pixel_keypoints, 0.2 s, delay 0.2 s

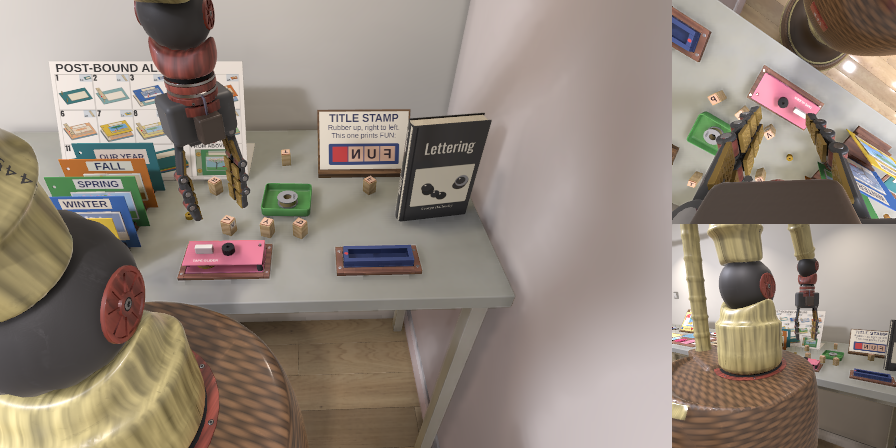R -190 -39 674, -2 74 67, -80 40 -46, 60. Base. Camera 567, 2 -75 -66

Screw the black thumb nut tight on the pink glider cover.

R365356495403444495356471494 B500500500
